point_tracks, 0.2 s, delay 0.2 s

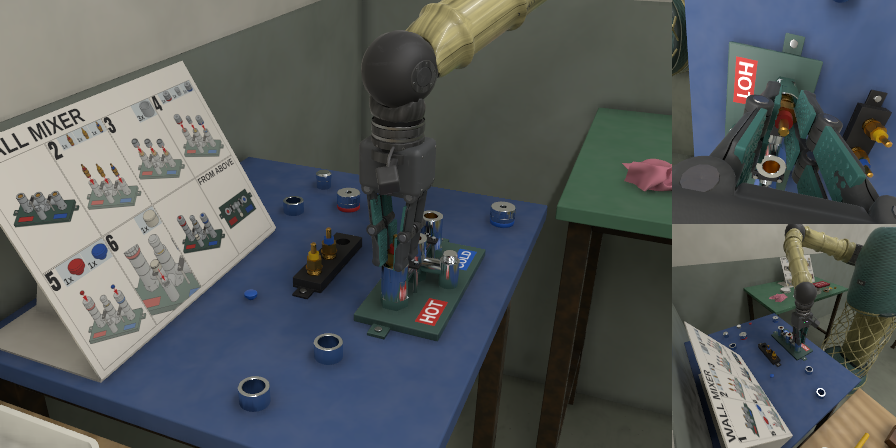R 76 31 927, 2 89 45, -87 -21 45, 16. Camera 1390, -1 -89 -45
0: (396.4, 159.6, 0.874)
1: (407.5, 250.5, 0.919)
2: (381.9, 244.2, 0.935)

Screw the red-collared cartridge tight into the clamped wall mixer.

0: (395.9, 160.0, 0.873)
1: (396.7, 251.2, 0.919)
2: (392.3, 243.8, 0.937)
